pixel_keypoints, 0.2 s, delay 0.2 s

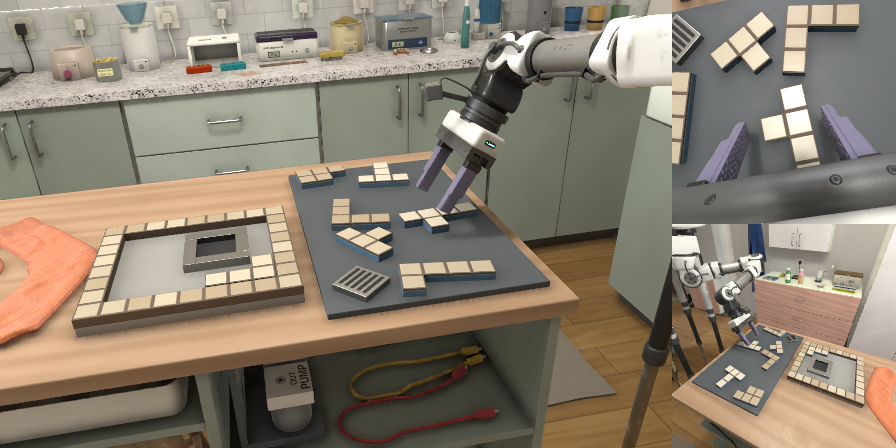R 154 -48 877, -47 84 29, -24 -44 87, 76. Base. Camera 426, -5 -89 -45

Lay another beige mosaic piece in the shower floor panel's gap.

R640359507612480506587444505 B500500500
